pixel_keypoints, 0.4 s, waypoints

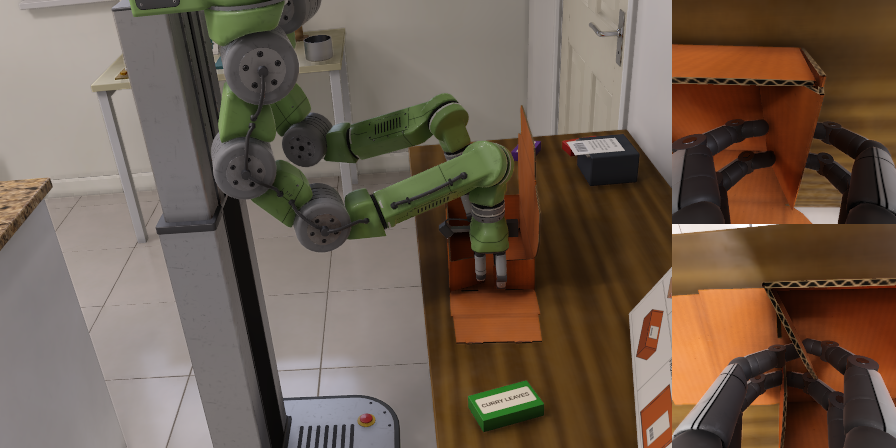R 296 112 1444, 12 86 50, 10 -51 85, 0, tips 18 13 135, 18 27 143, -18 6 136, -18 -7 137. L 324 -13 1627, 41 81 41, 10 -49 86, 28, tips 18 21 130, 18 -23 129, -18 -16 129, -18 21 130. Base. Camera 849, -11 -87 -49

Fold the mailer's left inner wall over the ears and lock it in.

R649521508649605506649596506t501514489i500474492m500485493r500516493 L629422501647487498648498505t500491496i500512494m500512494r500483492
